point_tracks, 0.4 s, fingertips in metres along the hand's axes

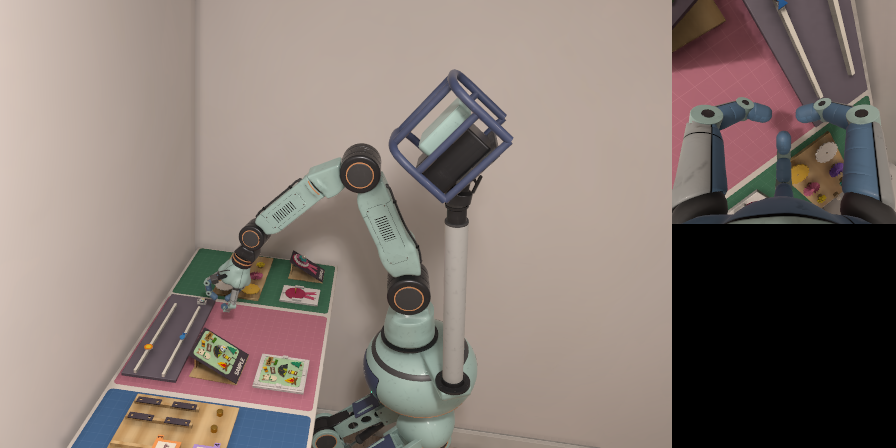R -332 227 1597, -45 80 40, -38 -58 72, 30, tips 0 -23 133, 20 11 132, -20 11 132. Base. Camera 1004, 11 -90 -43
0: (236.1, 269.9, 1.549)
1: (222.2, 307.4, 1.579)
2: (218.3, 295.7, 1.615)
3 thumb: (0.000, -0.023, 0.133)
4 index: (0.020, 0.011, 0.132)
5 middle: (-0.020, 0.011, 0.132)
base: (0.000, 0.000, 0.000)

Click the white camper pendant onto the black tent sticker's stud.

0: (208.3, 257.6, 1.604)
1: (207.2, 296.6, 1.637)
2: (203.0, 287.2, 1.675)
4 index: (0.020, 0.011, 0.133)
5 middle: (-0.020, 0.012, 0.132)
